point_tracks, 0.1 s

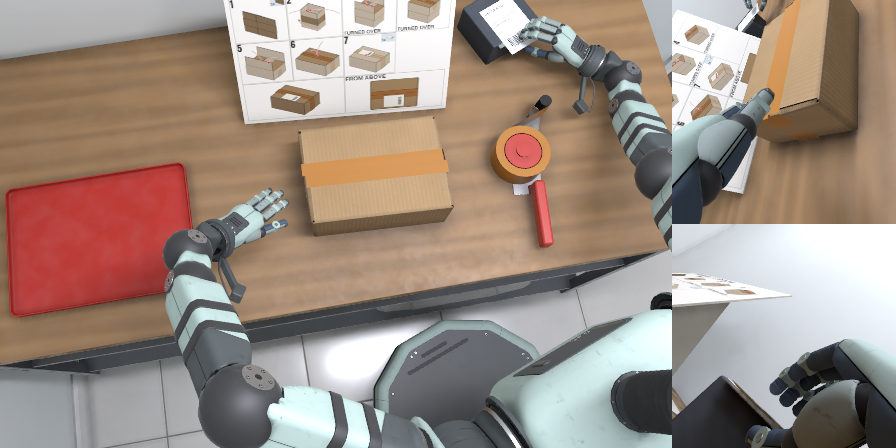R 388 -369 1282, -78 -26 57, -43 -44 -79, 28, tips 13 19 104, 17 60 105, 4 60 105, -10 60 102. L -145 24 1095, -2 27 96, -62 75 -22, 25, tips 47 -87 62, 22 -120 81, 4 -129 86, -14 -119 85. Base. Camera 1222, 1 -26 -97
0: (585.7, 47.5, 1.214)
1: (528.4, 49.0, 1.301)
2: (524.0, 33.2, 1.263)
3: (0.013, 0.019, 0.104)
4: (0.017, 0.060, 0.105)
5: (0.004, 0.060, 0.105)
6: (-0.010, 0.060, 0.102)
10: (242.6, 217.7, 0.980)
11: (242.7, 246.5, 1.090)
12: (259.4, 227.0, 1.100)
13: (0.047, -0.087, 0.062)
14: (0.022, -0.120, 0.081)
15: (0.004, -0.129, 0.086)
16: (-0.014, -0.119, 0.085)
base: (0.000, 0.000, 0.000)

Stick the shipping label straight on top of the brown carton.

0: (585.2, 47.1, 1.214)
1: (527.7, 47.4, 1.298)
2: (524.0, 34.2, 1.266)
3: (0.013, 0.023, 0.104)
4: (0.017, 0.057, 0.105)
5: (0.004, 0.055, 0.105)
6: (-0.010, 0.054, 0.102)
10: (242.7, 217.6, 0.980)
11: (242.8, 246.5, 1.090)
12: (259.6, 226.9, 1.100)
13: (0.047, -0.088, 0.062)
14: (0.022, -0.120, 0.082)
15: (0.003, -0.128, 0.085)
16: (-0.015, -0.122, 0.081)
